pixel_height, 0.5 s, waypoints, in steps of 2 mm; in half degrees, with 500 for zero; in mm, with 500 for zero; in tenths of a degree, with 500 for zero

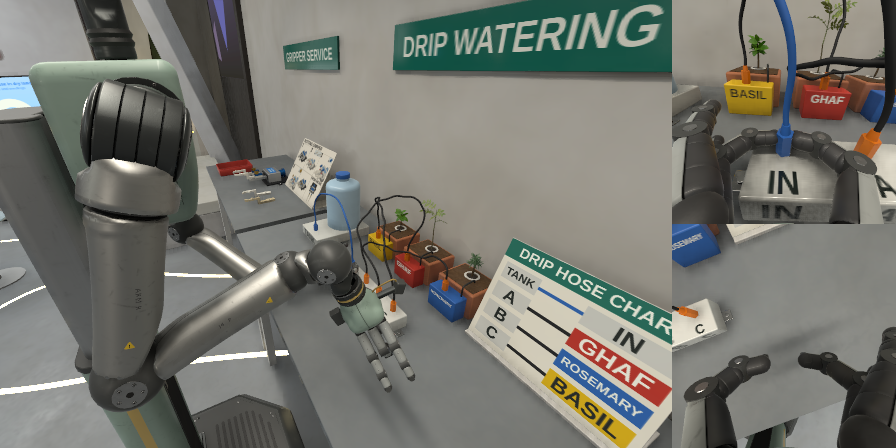R 83 515 469, 45 89 7, 16 0 -99, 28, tips 0 -23 129, 23 103 129, 0 22 131, -23 101 131. L 43 594 872, 90 7 44, 44 0 -90, 10, tips 0 15 128, 23 -77 145, 0 -12 130, -23 -80 145. Base. Camera 1452, -1 46 89, 100 3 0

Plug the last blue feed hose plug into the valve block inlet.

R383339469500500500501t500499500i500500500m500500500r500503497 L353263426500500501490t500487491i500500500m500517491r500500500 B500500500
